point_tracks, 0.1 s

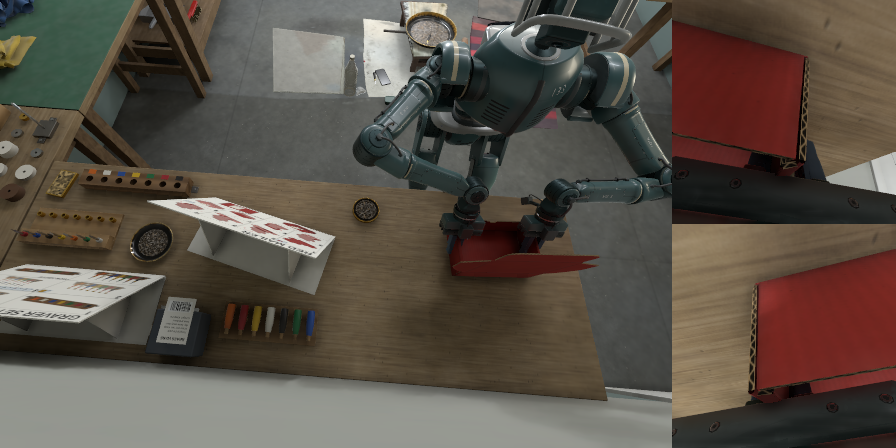R 361 78 929, -4 80 60, 100 3 3, 9. L 596 84 931, -5 80 59, 100 3 3, 21. Base. Camera 906, 2 -37 -93
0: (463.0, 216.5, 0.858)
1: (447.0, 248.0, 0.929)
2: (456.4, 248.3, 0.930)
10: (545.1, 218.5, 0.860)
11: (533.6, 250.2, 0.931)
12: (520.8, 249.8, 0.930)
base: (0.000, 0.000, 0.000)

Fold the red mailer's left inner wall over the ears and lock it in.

0: (461.0, 218.1, 0.872)
1: (445.6, 249.6, 0.940)
2: (454.1, 249.9, 0.941)
10: (545.2, 217.3, 0.852)
11: (532.5, 250.0, 0.921)
12: (523.7, 249.7, 0.920)
